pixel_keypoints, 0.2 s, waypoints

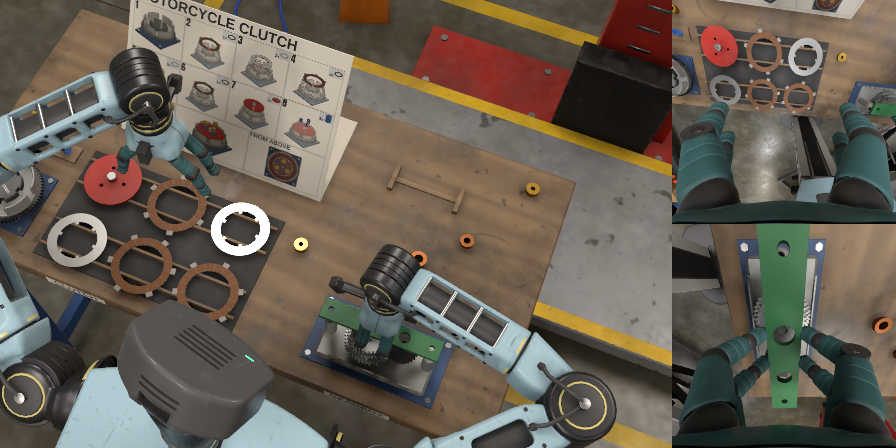R 74 170 1433, -1 44 90, 38 -83 41, 30, tips 19 -23 130, 19 23 131, -19 23 131, -19 -23 130. L -255 -85 1331, -1 44 90, 96 26 -12, 112, tips 19 66 131, 19 -66 131, -19 -66 131, -19 66 131. Base. Camera 1466, 1 -44 -90

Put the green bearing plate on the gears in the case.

R548621508540674509547646505t500514496i500475490m500476491r500523491 L318351500 B500500500
